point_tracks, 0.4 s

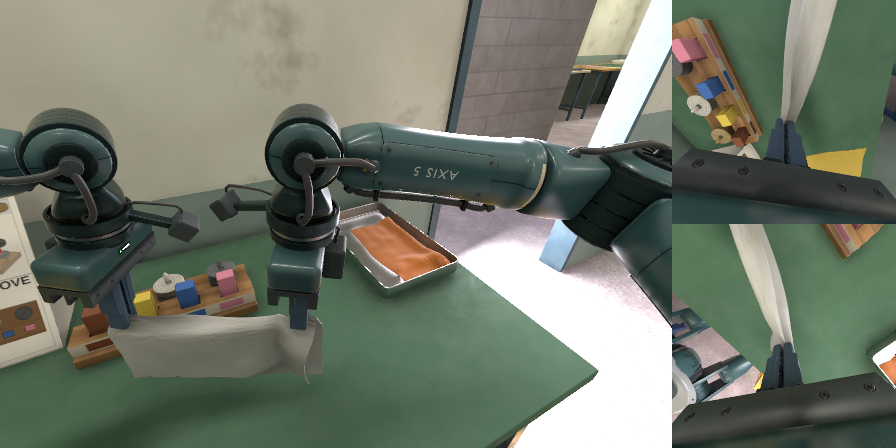R -44 111 371, -8 84 53, 6 -53 85, 3. L -262 112 377, -14 85 51, -4 51 -86, 3. Base. Head -6 31. Camera 472, 0 -85 -52
0: (301.4, 232.3, 0.307)
1: (297.3, 322.1, 0.361)
2: (300.2, 307.4, 0.381)
10: (96.7, 232.8, 0.316)
11: (115.3, 321.4, 0.367)
12: (127.1, 307.3, 0.387)
base: (0.000, 0.000, 0.000)
head: (-0.101, 0.549)

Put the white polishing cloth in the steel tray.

0: (301.6, 232.3, 0.307)
1: (297.5, 322.6, 0.361)
2: (300.6, 307.1, 0.381)
10: (96.6, 232.9, 0.316)
11: (115.8, 320.6, 0.368)
12: (126.3, 308.1, 0.385)
base: (0.019, -0.025, -0.201)
head: (-0.100, 0.551)
